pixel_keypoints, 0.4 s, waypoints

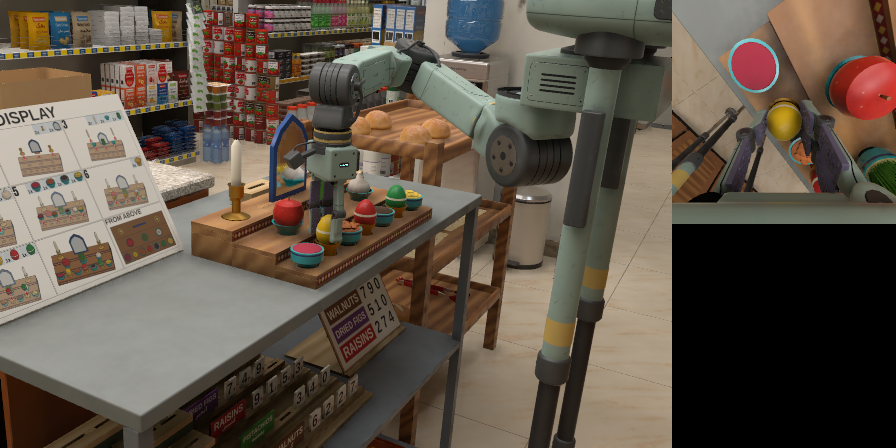R -13 6 1271, -5 95 31, -50 -29 82, 40. Base. Camera 475, 5 -95 -31

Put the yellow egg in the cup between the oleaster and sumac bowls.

R495406501499513503484500499 B500500500
